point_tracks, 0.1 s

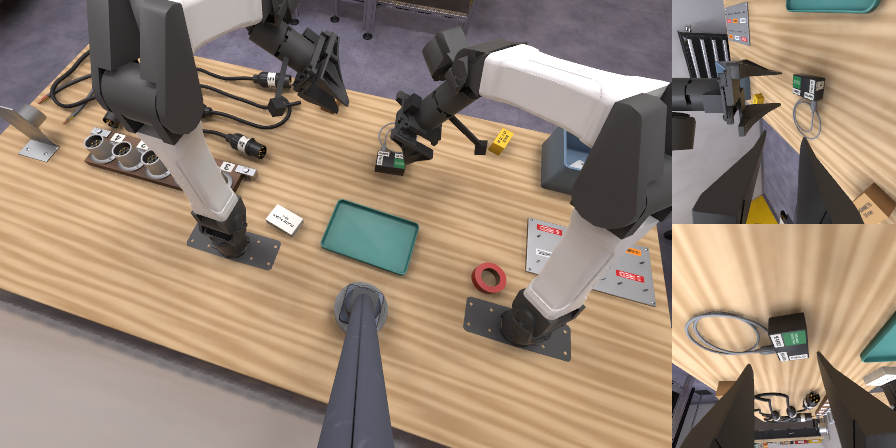R 167 -170 681, -47 24 85, -19 91 -36, 66. L 5 -237 606, 81 35 48, -52 5 85, 36. Camera 623, 0 -42 -91
0: (452.4, 118.6, 0.579)
1: (411.6, 131.6, 0.696)
2: (407.8, 163.4, 0.665)
10: (284.2, 68.1, 0.549)
11: (330.4, 109.1, 0.630)
12: (345.3, 98.4, 0.582)

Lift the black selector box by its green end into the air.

0: (450.9, 119.8, 0.582)
1: (410.7, 133.1, 0.700)
2: (407.1, 164.6, 0.669)
10: (284.2, 68.0, 0.549)
11: (330.4, 109.2, 0.630)
12: (345.4, 98.4, 0.582)
